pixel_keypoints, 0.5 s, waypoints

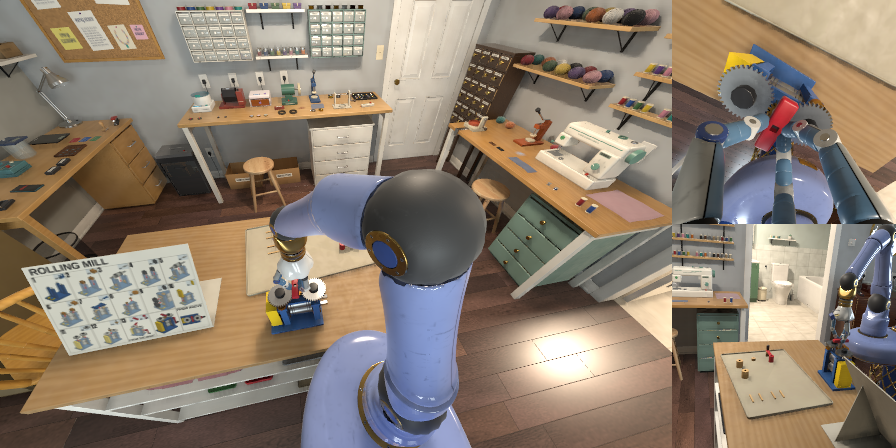R -106 175 646, -2 71 71, 99 -10 13, 10, tips 0 -27 146, 4 2 145, -6 3 145. Base. Camera 784, 0 -70 -72

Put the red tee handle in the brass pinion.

R458555511456593509470590511t500522490i474485478m526486478 B500500500
